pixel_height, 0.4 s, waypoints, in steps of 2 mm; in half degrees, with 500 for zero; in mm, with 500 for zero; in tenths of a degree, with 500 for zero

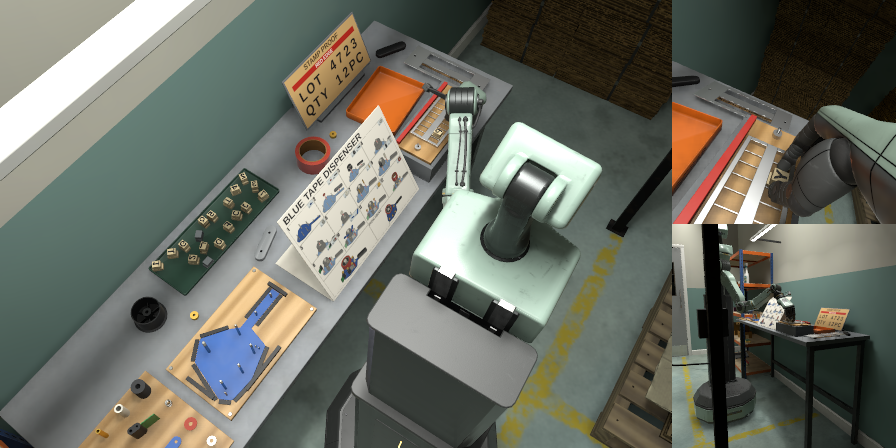R 307 1342 1131, -17 97 18, 63 -3 77, 5, tips 20 39 149, 21 73 150, 9 54 76, -13 52 68. Base. Camera 2296, -2 87 50, 100 2 0

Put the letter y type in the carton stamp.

R452112477500500500502t500499500i500502500m500500500r500499501 B500500500
